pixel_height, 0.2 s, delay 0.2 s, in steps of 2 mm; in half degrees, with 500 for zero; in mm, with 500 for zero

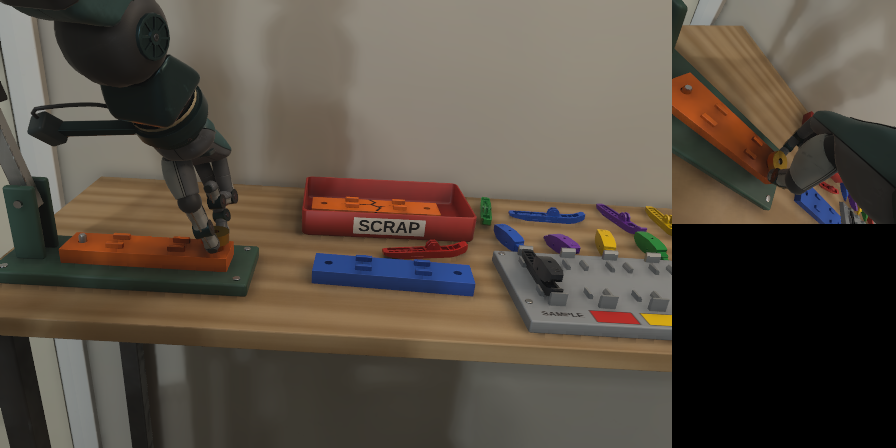R -113 250 528, 21 98 -3, 15 0 99, 10, tips 14 29 124, 15 66 125, 6 44 69. Camera 1080, 2 40 91, 100 -5 0

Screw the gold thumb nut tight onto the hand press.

R215231415505526519490t506532487i506469486m500500496
